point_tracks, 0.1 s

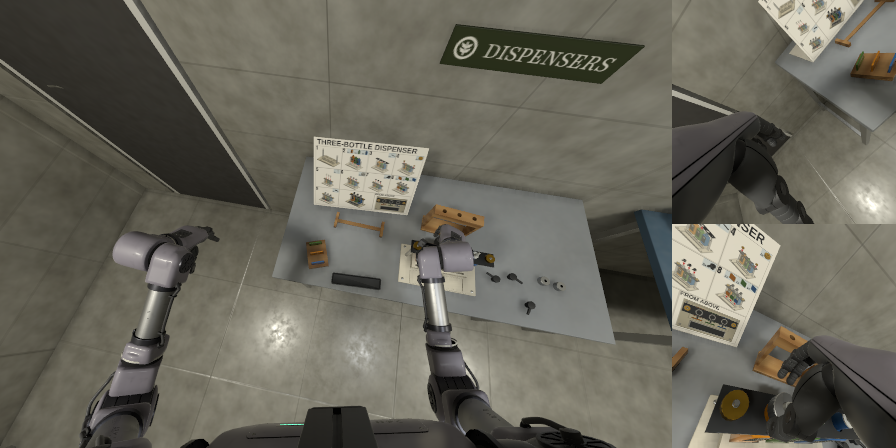R 348 65 785, 0 37 93, 53 -79 31, 51, tips 11 10 124, 23 76 126, 5 76 125, -11 40 66, -27 38 60. L -411 90 691, -22 56 80, -24 77 -60, 96, tips 15 12 123, 26 -105 124, 5 -106 125, -16 -106 122, -40 -102 103. Base. Camera 916, 0 -36 -93
0: (450.7, 229.8, 0.673)
1: (430.3, 249.8, 0.774)
2: (438.1, 233.3, 0.796)
3: (0.011, 0.010, 0.124)
4: (0.023, 0.076, 0.126)
5: (0.005, 0.076, 0.125)
6: (-0.011, 0.040, 0.066)
7: (-0.027, 0.038, 0.060)
10: (190.2, 231.8, 0.595)
11: (190.3, 268.9, 0.656)
12: (212.5, 237.1, 0.726)
13: (0.015, 0.012, 0.123)
14: (0.026, -0.105, 0.124)
15: (0.005, -0.106, 0.125)
16: (-0.016, -0.106, 0.122)
17: (-0.040, -0.102, 0.103)
base: (0.000, 0.000, 0.000)

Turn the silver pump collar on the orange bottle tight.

0: (441.4, 233.1, 0.668)
1: (422.5, 251.6, 0.771)
2: (429.8, 236.8, 0.790)
3: (0.017, 0.019, 0.124)
4: (0.023, 0.077, 0.126)
10: (190.1, 231.2, 0.594)
11: (190.2, 268.5, 0.656)
12: (212.5, 236.6, 0.725)
